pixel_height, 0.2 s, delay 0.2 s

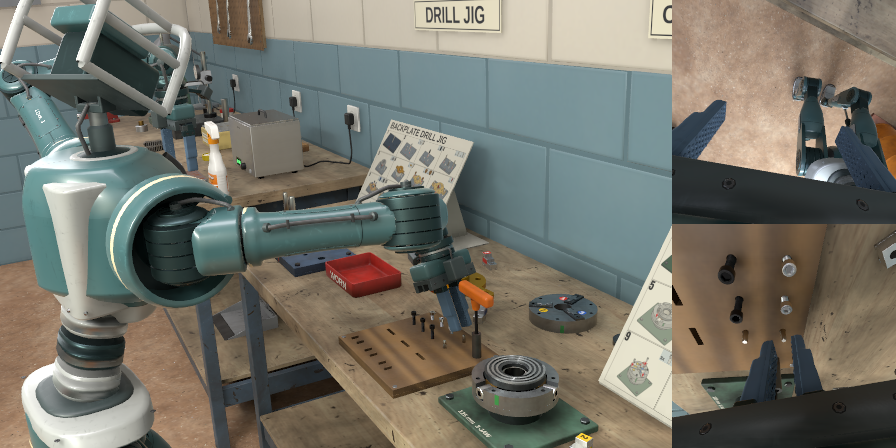R 179 576 1170, 25 92 -31, 79 0 62, 16. L -351 316 1492, 0 100 0, 56 0 -83, 110. Base. Camera 628, -2 31 95, 100 7 0

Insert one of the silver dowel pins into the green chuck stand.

R460325046501500500500 L180160312
